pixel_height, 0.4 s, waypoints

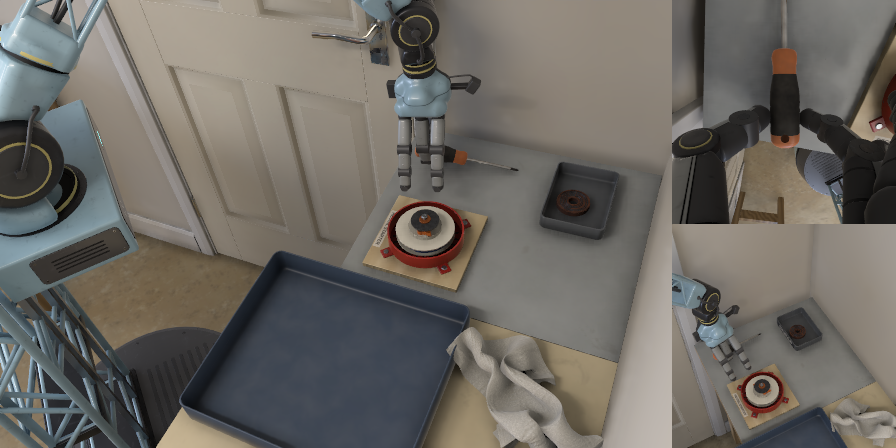R 63 878 968, 8 100 -4, -26 -2 -96, 29, tips 0 -26 176, 30 108 169, 0 26 178, -30 110 168. Base. Camera 936, -11 74 66, 99 14 0

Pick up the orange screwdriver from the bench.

R441126107497500485486t500504499i500503498m500494499r500501499 B500500500
